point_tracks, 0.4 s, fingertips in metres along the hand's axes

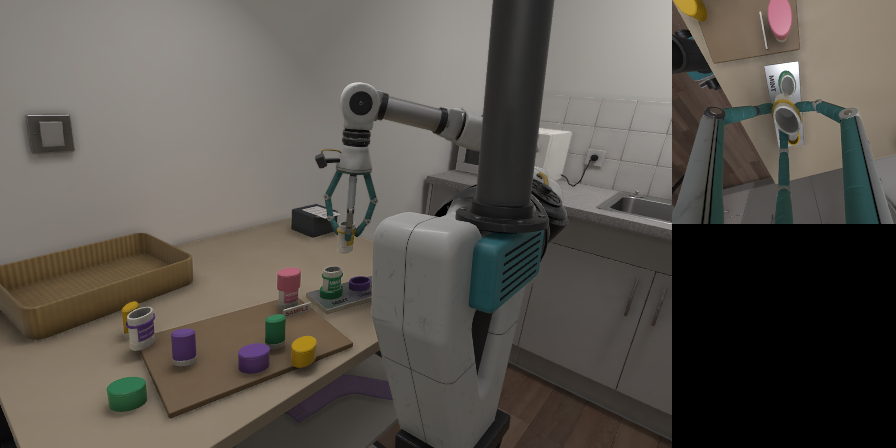R 28 21 962, -7 94 33, 4 -33 94, 33, tips 0 -23 198, 21 12 199, -19 11 199. Camera 497, 6 -95 -32
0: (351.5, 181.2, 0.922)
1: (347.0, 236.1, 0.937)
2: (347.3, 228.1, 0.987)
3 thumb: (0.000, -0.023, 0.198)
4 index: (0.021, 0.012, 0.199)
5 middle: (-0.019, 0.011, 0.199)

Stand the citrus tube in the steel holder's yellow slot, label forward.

0: (387.8, 188.8, 1.001)
1: (381.2, 237.8, 1.025)
2: (384.2, 232.7, 1.060)
3 thumb: (0.000, -0.017, 0.198)
4 index: (0.012, 0.006, 0.196)
5 middle: (-0.011, 0.007, 0.196)
